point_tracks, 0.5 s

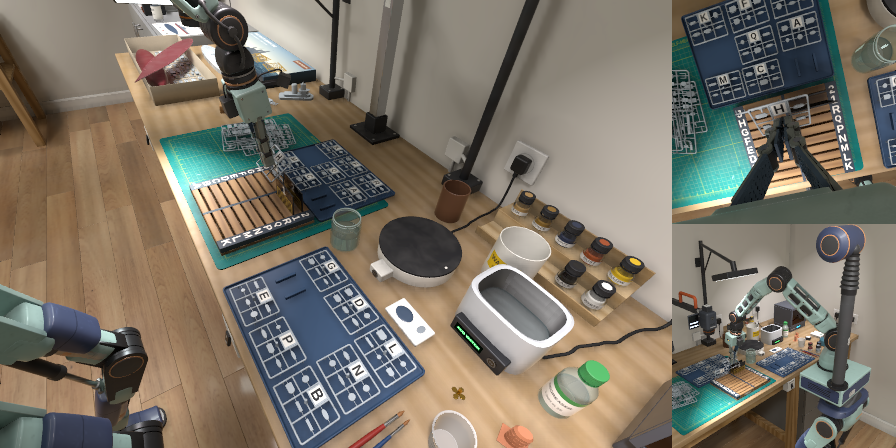R -163 -157 780, 11 65 75, 52 61 -60, 3. Base. Camera 1338, 6 -73 -68
0: (250.5, 109.9, 0.690)
1: (263.8, 153.9, 0.787)
2: (267.7, 158.6, 0.774)
base: (0.000, 0.000, 0.000)

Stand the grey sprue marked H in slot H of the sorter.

0: (223.9, 118.3, 0.704)
1: (256.7, 150.4, 0.806)
2: (259.9, 154.3, 0.793)
